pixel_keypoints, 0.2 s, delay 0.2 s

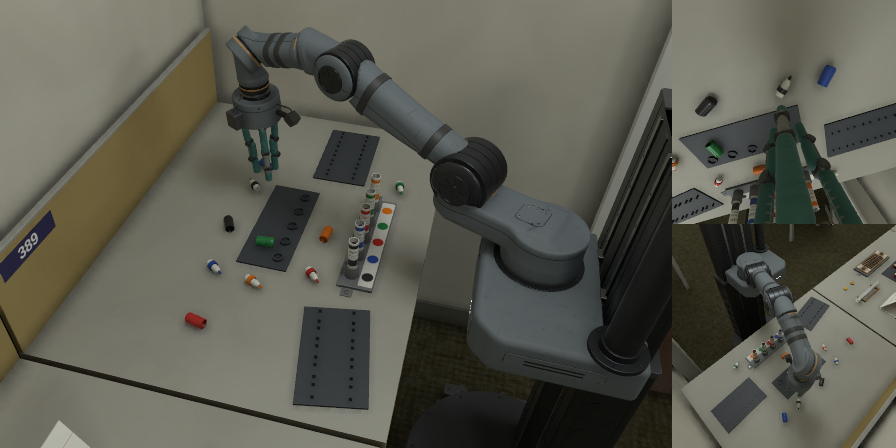R -160 -128 1461, 4 74 67, -24 -65 72, 34. Base. Camera 1705, 3 -75 -66

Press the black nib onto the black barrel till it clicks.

R418352515426426515416408512
